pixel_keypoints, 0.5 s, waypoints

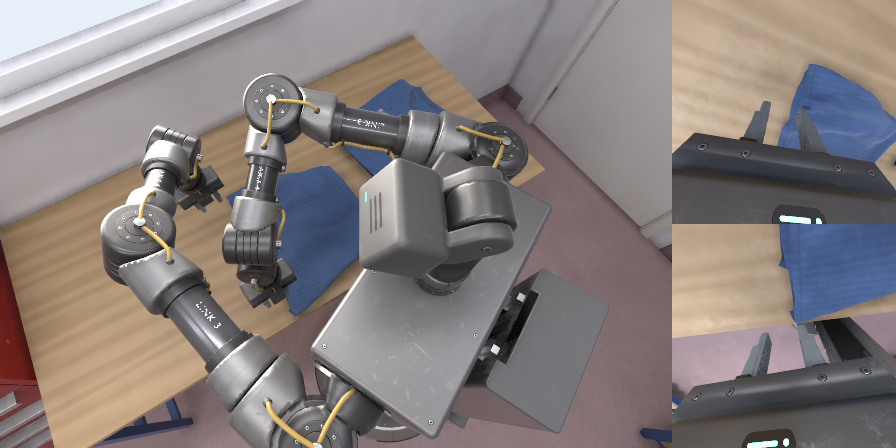R -142 173 905, 3 49 87, 81 -52 27, 38. L -332 -56 1006, 2 33 94, 81 -56 18, 37. Base. Camera 1021, -2 -41 -91

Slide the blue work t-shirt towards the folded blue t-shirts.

R440597574445630568462613559 L378436587399449579381464582 B500500500
